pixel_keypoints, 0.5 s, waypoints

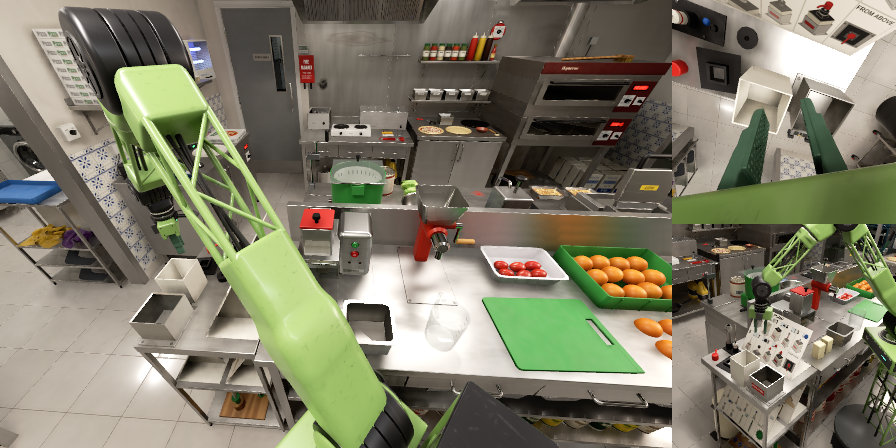R -541 86 882, 1 80 59, 50 51 -70, 36. Camera 871, 0 -80 -60

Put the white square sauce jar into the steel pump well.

R316493626333523617324536616
